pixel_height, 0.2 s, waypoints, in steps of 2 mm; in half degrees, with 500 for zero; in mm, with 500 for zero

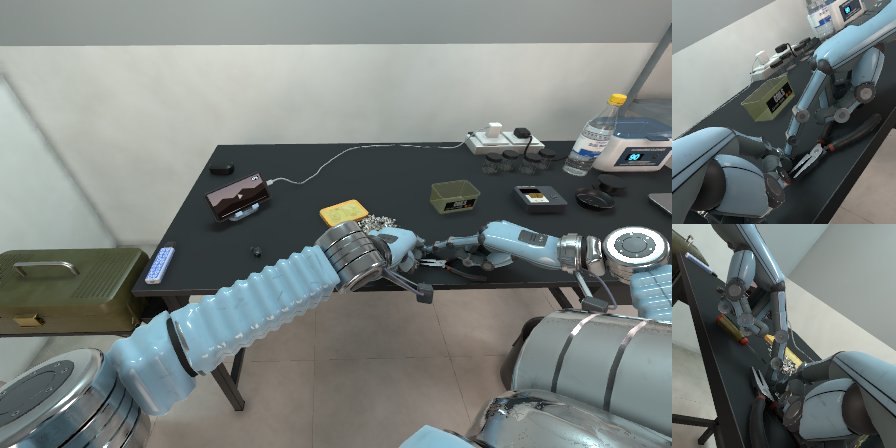R 267 465 402, -18 98 13, -78 -22 59, 0, tips 34 119 86, 32 169 127, 6 62 69, -9 58 63, -21 57 57. L 130 452 366, 14 98 -9, -46 -2 -89, 0, tips 34 -119 85, 32 -167 127, 6 -63 69, -9 -58 62, -21 -58 57. Camera 1225, 0 66 75, 100 0 0

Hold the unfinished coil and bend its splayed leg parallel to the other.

R466266379499500499500t500500500i500494503m500500500r500500501l501500500 L402273386t500500500i500500499m500500500r499501500l500500500
